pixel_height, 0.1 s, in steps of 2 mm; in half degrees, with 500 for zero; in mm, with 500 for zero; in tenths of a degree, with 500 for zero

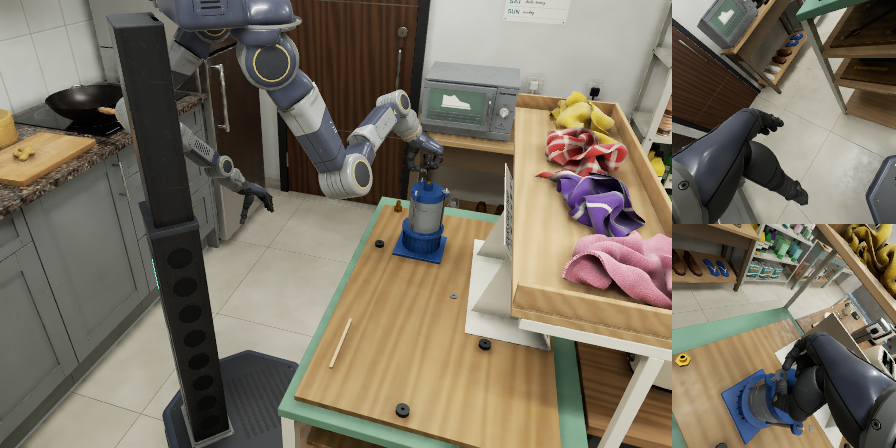R 259 614 1263, 0 100 2, 98 0 22, 7, tips 17 31 107, 19 60 108, 7 45 65, -10 42 58, -22 42 52. L -251 858 1422, 0 100 0, -72 0 -70, 96, tips 15 12 123, 21 -106 124, 4 -106 125, -13 -107 122, -28 -104 102. Base. Camera 1655, 1 53 85, 100 -2 0

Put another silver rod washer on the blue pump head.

R422174516502500501493t499502498i501495498m500500500r500499500l500500500 L256214399 B500500500
